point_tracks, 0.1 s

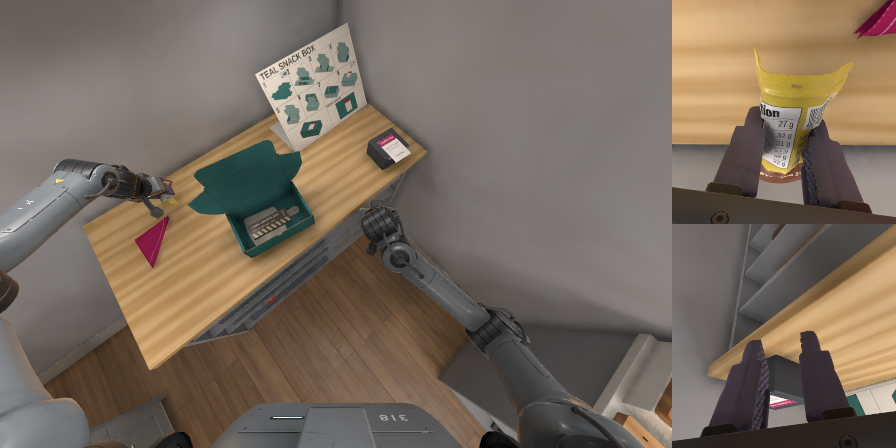R 124 -40 713, 12 -20 97, -99 1 13, 26. L -599 -108 783, -18 -2 98, -91 38 -15, 30. Base. Head 0 69. Camera 775, 0 -36 -93
0: (376.2, 216.9, 0.597)
1: (381.4, 210.2, 0.711)
2: (366.8, 210.4, 0.716)
10: (140.1, 187.3, 0.665)
11: (156.2, 194.6, 0.779)
12: (170.8, 189.5, 0.787)
base: (0.000, 0.000, 0.000)
head: (-0.001, 1.200)

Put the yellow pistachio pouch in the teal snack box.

0: (376.2, 216.9, 0.597)
1: (381.4, 210.3, 0.711)
2: (366.8, 210.5, 0.717)
10: (129.2, 187.4, 0.624)
11: (148.8, 194.5, 0.739)
12: (164.2, 189.7, 0.746)
